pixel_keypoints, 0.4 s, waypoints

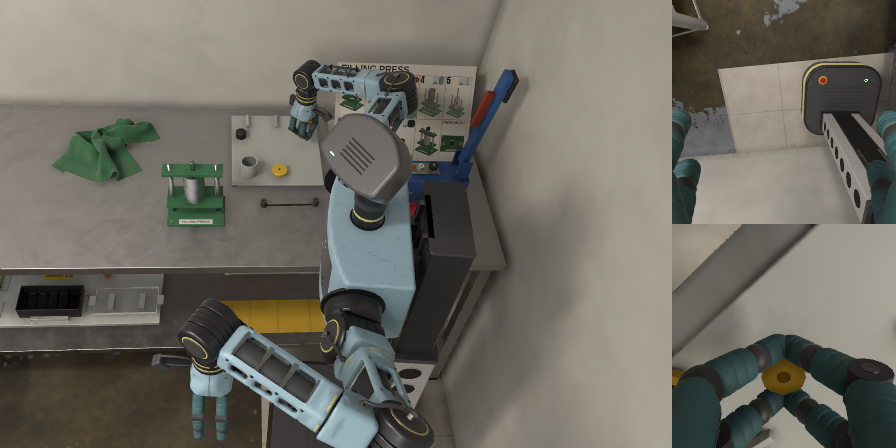R -100 -275 1997, -11 62 78, -55 61 -57, 0, tips 19 -3 130, 19 4 130, -19 3 131, -19 -4 130. L -203 288 1107, -10 62 78, 2 -78 63, 112, tips 19 66 131, 19 -66 131, -19 -66 131, -19 66 131. Base. Camera 1450, 10 -62 -78

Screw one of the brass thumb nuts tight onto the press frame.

R440302435439347438438353437t499506497i500489495m500488494r500513494 L376706500383702500373812500 B500500500
